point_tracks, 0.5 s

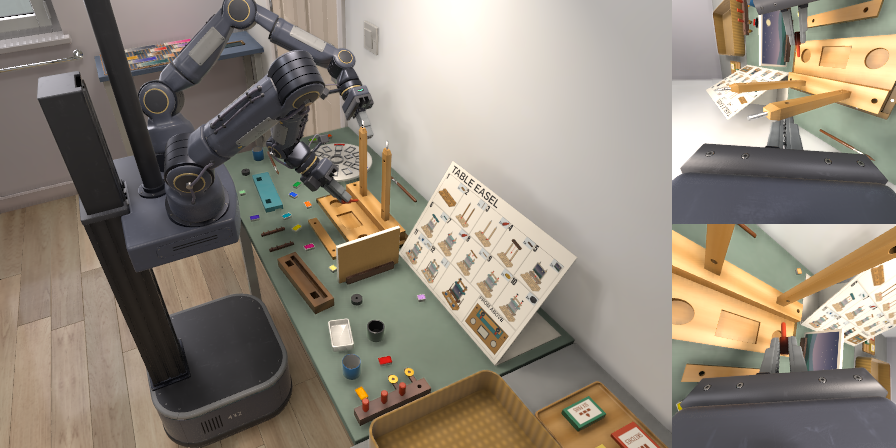R 23 -72 1357, 72 63 29, 49 -16 -86, 12. L 91 -254 1404, 34 93 -16, -24 25 94, 2. Base. Camera 911, -4 -79 -62
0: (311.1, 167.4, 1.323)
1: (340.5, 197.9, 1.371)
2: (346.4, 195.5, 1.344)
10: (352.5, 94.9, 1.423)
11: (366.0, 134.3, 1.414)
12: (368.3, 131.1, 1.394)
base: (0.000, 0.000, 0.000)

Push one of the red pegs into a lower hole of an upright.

0: (301.9, 168.9, 1.442)
1: (335.9, 190.2, 1.478)
2: (337.9, 189.1, 1.459)
10: (352.3, 94.7, 1.424)
11: (365.6, 134.3, 1.417)
12: (368.3, 130.5, 1.392)
